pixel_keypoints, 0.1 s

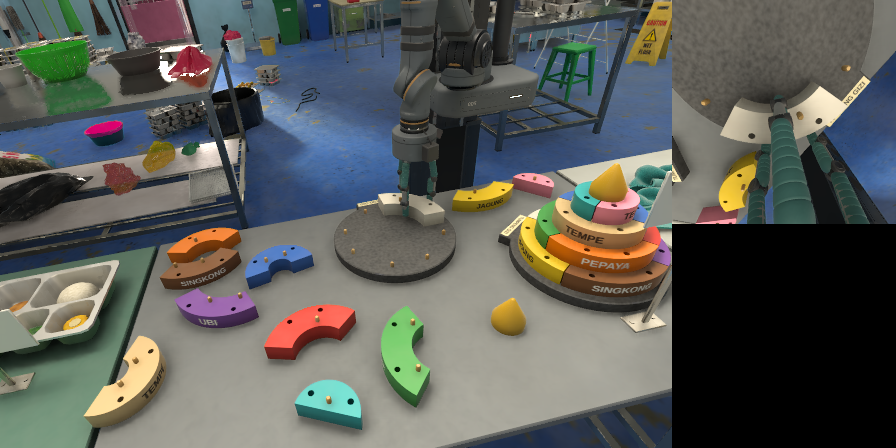R 197 -54 973, 10 82 57, -99 4 10, 67. Base. Camera 582, -10 -81 -57

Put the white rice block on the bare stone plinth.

R576404500595466499555468501
